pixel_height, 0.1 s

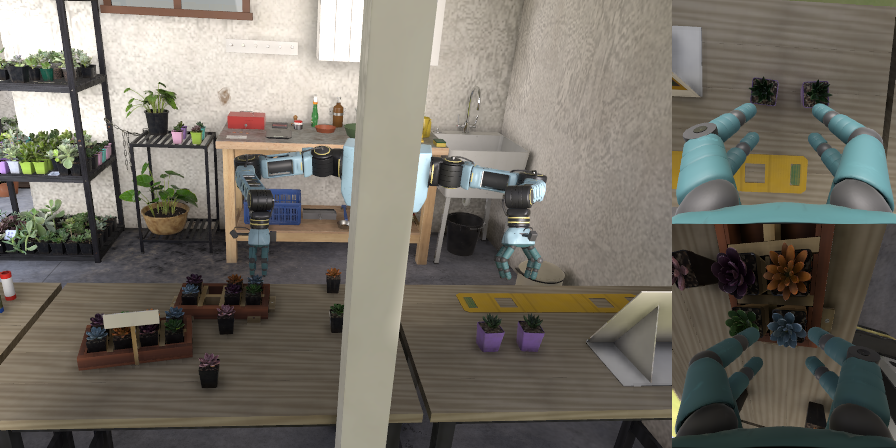R -206 775 1439, 1 97 -24, -8 24 97, 50, tips 19 -33 131, 19 33 131, -19 33 131, -19 -33 131. L 553 675 1292, 4 93 -37, -99 -1 -11, 57, tips 19 37 131, 19 -37 131, -19 -37 131, -19 37 131. Base. Camera 886, 2 39 92, 100 -5 0

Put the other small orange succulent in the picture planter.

R277260135506503507503t500499500i500501500m500502500r500498500 L517273212500500500501t500501500i500500500m500499500r500500500 B500500500
